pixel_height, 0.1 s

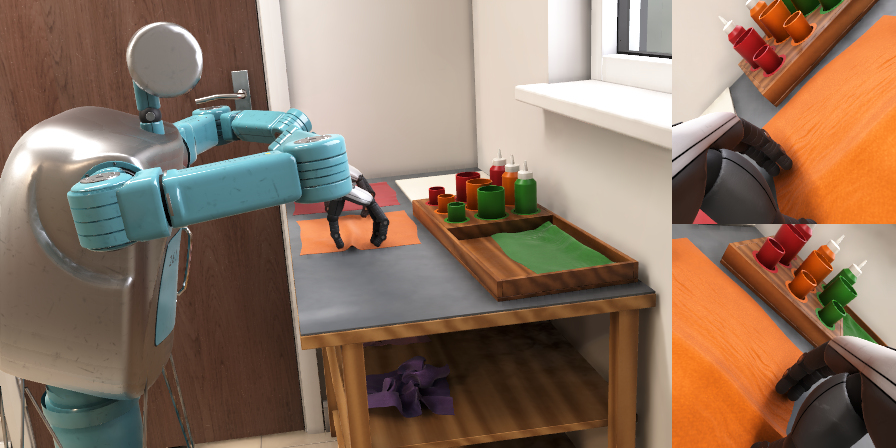R 3 427 1354, 1 100 0, 100 -1 7, 54, tips 15 14 124, 21 80 125, 4 85 126. L -11 427 1563, 0 100 0, -100 0 -7, 55, tips 15 -13 124, 21 -81 126, 4 -86 126. Base. Camera 442, -2 28 96, 100 9 0

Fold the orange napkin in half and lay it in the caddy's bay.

R353241012500500502497t500500500i500500500m500492499 L344213011500500502496t500500500i500501499m501508499 B500500500
